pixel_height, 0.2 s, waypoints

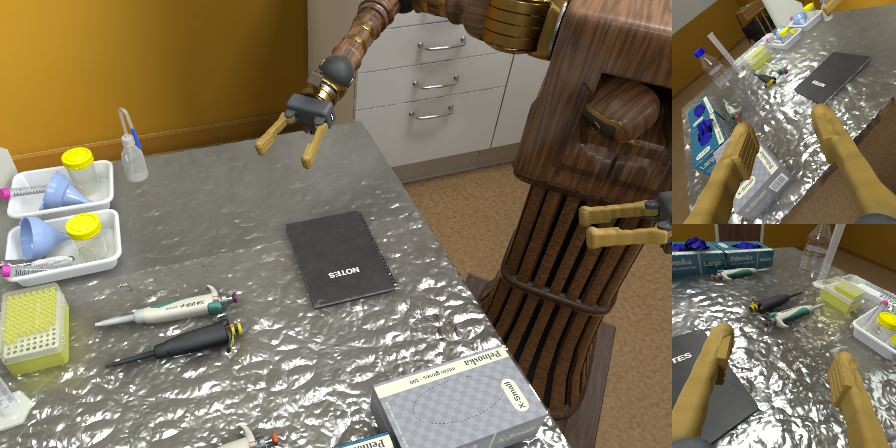R -79 625 840, -44 28 -86, -88 7 47, 82. L 373 548 578, -95 28 14, 21 25 95, 48. Camera 788, 2 69 72, 100 -2 0

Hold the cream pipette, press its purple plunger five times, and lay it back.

R267173152507519495496 L573229229502500497490
